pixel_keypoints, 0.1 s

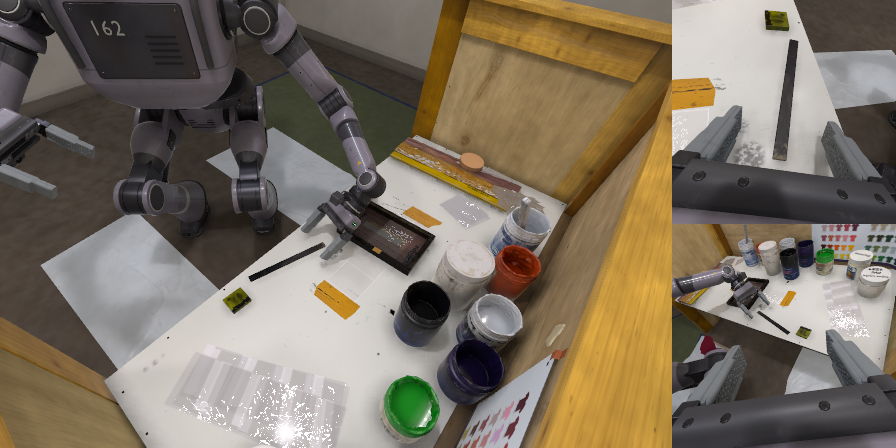R -468 -97 563, 84 43 34, -13 77 -63, 94. L -53 46 853, -68 71 18, -53 -65 55, 94. Camera 709, 3 -66 -75

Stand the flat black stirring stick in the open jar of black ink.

R152363500 L510478506473512493486540519
